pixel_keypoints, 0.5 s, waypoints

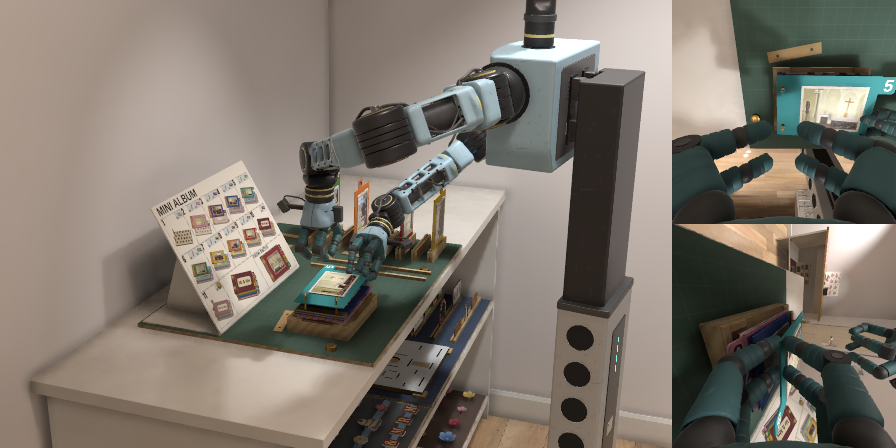R 49 108 2055, -34 62 -71, -14 -78 -61, 0, tips 19 -9 131, 19 6 130, -19 5 130, -19 -9 131. L -33 77 1913, 0 95 32, 36 -30 88, 21, tips 19 19 109, 19 -18 108, -19 -18 109, -19 19 109. Base. Camera 1669, 0 -95 -32

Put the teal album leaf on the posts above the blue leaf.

R541516507526578513523567510t500498499i500503499m500504501r500498499 L483472500486550498480559501t500500500i500500500m500500500r500500500 B500500500
